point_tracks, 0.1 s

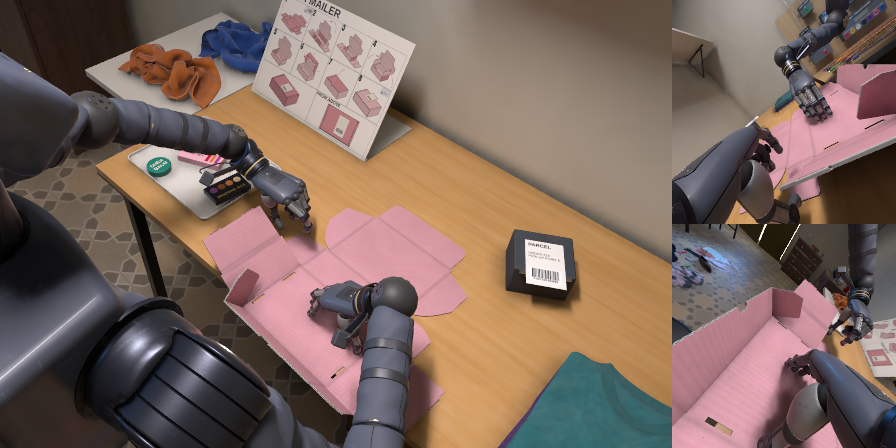R -2 199 1126, -5 67 74, -71 -55 44, 96, tips 16 -11 122, 21 106 124, 4 108 125, -13 107 122, -28 104 102. L -88 10 1249, 30 81 50, -75 -11 65, 41, tips 15 -8 117, 15 -85 119, 6 -44 75, -10 -40 66, -21 -39 59. Base. Camera 1752, 4 -68 -73
0: (337.3, 291.7, 1.037)
1: (356.4, 348.5, 1.100)
2: (312.8, 309.8, 1.152)
3: (0.016, -0.011, 0.122)
4: (0.021, 0.106, 0.124)
5: (0.004, 0.108, 0.125)
6: (-0.013, 0.107, 0.122)
7: (-0.028, 0.104, 0.102)
10: (272.5, 178.9, 1.190)
11: (282.8, 226.0, 1.269)
12: (303.5, 229.5, 1.230)
13: (0.015, -0.008, 0.117)
14: (0.015, -0.085, 0.119)
15: (0.006, -0.044, 0.075)
16: (-0.010, -0.040, 0.066)
17: (-0.021, -0.039, 0.059)
base: (0.000, 0.000, 0.000)

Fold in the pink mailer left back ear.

0: (337.2, 296.1, 1.042)
1: (355.4, 352.7, 1.106)
2: (312.1, 313.8, 1.157)
3: (0.018, -0.007, 0.123)
5: (0.004, 0.106, 0.126)
10: (273.2, 179.4, 1.193)
11: (283.6, 226.0, 1.273)
12: (304.3, 229.4, 1.234)
13: (0.015, -0.009, 0.118)
16: (-0.010, -0.040, 0.067)
